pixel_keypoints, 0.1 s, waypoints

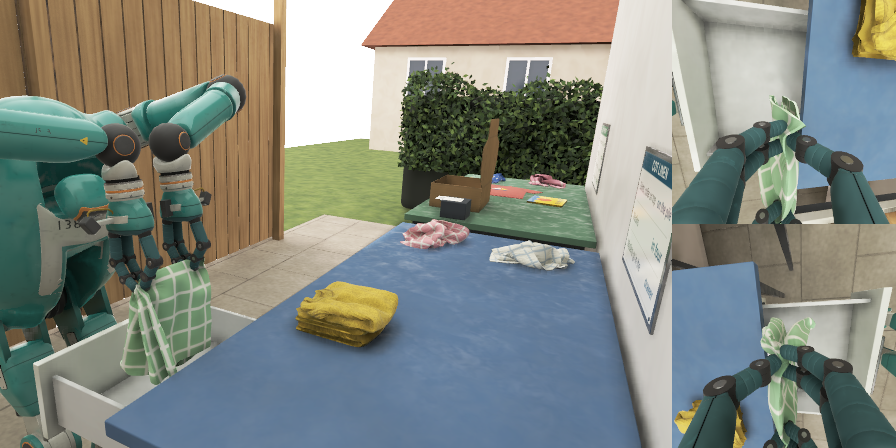R -341 100 794, 8 98 20, -89 -2 45, 0, tips 0 -11 144, 12 3 145, -12 2 145. L -286 77 895, 10 97 21, 88 1 -47, 0, tips 0 9 144, 12 -4 146, -12 -5 145. Base. Camera 1290, 4 -97 -26

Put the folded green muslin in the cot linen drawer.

R295519510313618506305618507t500521488i500485492m500483491 L344498513361586506354586507t500480489i500518490m500516492 B500500500
